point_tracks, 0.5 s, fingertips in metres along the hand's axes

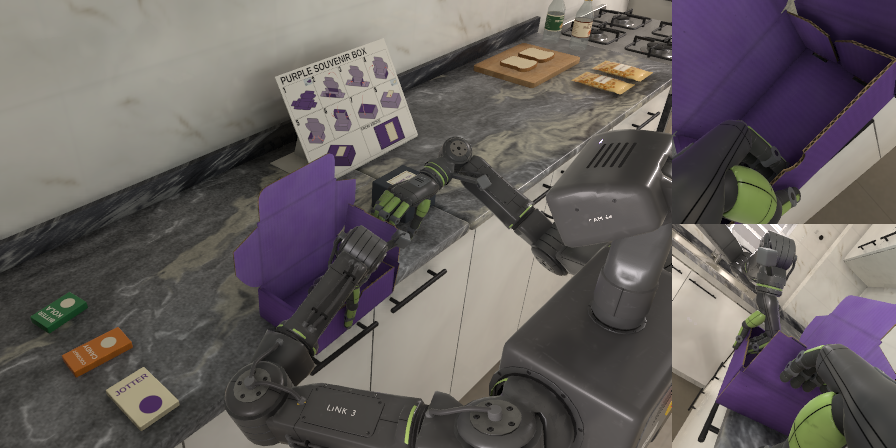R 128 23 1303, -38 90 20, -63 -10 -77, 71, tips 15 3 125, 21 89 125, 4 90 125, -13 93 122, -28 95 107. L 15 182 1182, 12 89 44, 60 29 -75, 0, tips 16 -37 124, 21 -51 126, 4 -49 125, -12 -45 120, -28 -49 109. Base. Camera 1759, 0 -82 -57
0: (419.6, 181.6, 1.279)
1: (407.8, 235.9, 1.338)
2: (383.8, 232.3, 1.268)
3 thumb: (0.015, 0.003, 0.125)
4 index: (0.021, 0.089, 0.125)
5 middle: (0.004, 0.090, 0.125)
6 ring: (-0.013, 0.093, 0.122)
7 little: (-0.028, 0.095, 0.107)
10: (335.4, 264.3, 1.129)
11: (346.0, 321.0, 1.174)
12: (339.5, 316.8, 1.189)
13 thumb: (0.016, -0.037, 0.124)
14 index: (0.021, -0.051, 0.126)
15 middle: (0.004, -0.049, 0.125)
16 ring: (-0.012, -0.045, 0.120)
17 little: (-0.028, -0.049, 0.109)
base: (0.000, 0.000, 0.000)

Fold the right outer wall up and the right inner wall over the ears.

0: (406.9, 181.8, 1.267)
1: (387.6, 237.0, 1.303)
2: (371.9, 231.1, 1.251)
3 thumb: (0.016, 0.024, 0.124)
4 index: (0.021, 0.077, 0.125)
5 middle: (0.004, 0.081, 0.125)
6 ring: (-0.013, 0.086, 0.122)
7 little: (-0.027, 0.088, 0.109)
10: (333.0, 264.1, 1.134)
11: (345.3, 321.3, 1.175)
12: (338.9, 317.5, 1.191)
13 thumb: (0.016, -0.067, 0.110)
14 index: (0.019, -0.030, 0.115)
15 middle: (0.005, -0.045, 0.123)
16 ring: (-0.011, -0.044, 0.120)
17 little: (-0.028, -0.050, 0.109)
